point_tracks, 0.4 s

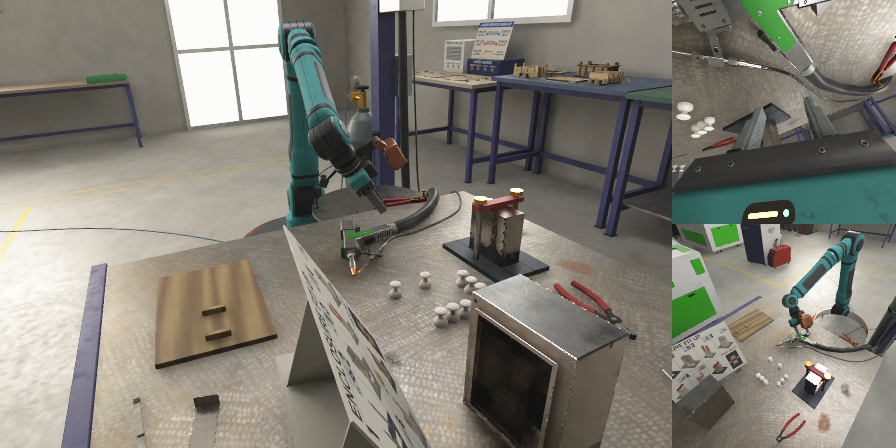R 113 -57 1186, 58 67 47, -12 -50 86, 54. Camera 562, -5 -91 -40
0: (352.4, 168.7, 1.129)
1: (380.6, 208.2, 1.154)
2: (375.0, 195.3, 1.217)

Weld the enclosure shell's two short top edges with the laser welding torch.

0: (336.1, 190.4, 1.149)
1: (366.5, 224.3, 1.190)
2: (351.2, 215.7, 1.249)
